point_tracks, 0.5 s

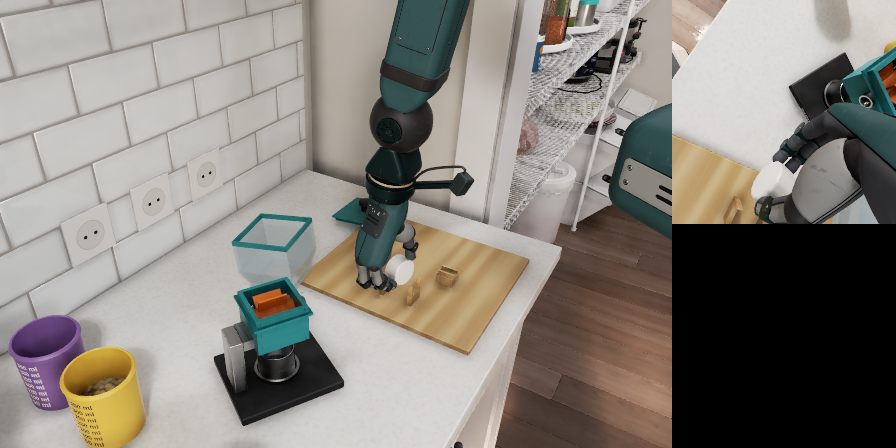R 91 64 826, 37 46 81, -65 75 -13, 35, tips 14 21 124, 21 71 125, 4 72 126. Base. Camera 613, 0 -85 -52
0: (371.1, 229.7, 0.730)
1: (409.4, 252.8, 0.830)
2: (385.1, 281.7, 0.823)
3: (0.014, 0.021, 0.124)
4: (0.021, 0.071, 0.125)
5: (0.004, 0.072, 0.126)
base: (0.000, 0.000, 0.000)

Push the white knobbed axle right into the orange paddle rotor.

0: (394.4, 246.6, 0.701)
1: (391.9, 257.3, 0.821)
2: (385.2, 284.1, 0.808)
3: (0.015, 0.034, 0.121)
4: (0.020, 0.062, 0.123)
5: (0.004, 0.067, 0.124)
